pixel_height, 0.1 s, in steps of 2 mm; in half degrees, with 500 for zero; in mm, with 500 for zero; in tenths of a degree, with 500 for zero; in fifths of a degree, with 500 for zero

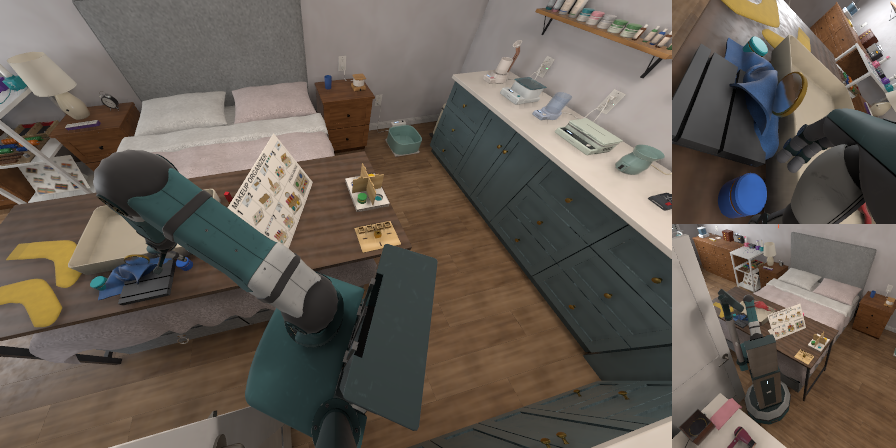R -587 737 371, 4 99 12, -96 1 27, 58, tips 15 11 124, 21 83 126, 4 83 125. Base. Head -70 55. Camera 1648, 0 82 57, 100 0 0

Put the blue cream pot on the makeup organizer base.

R174256451500500501501t500500500i500501500m500500500 B500500500 E500500
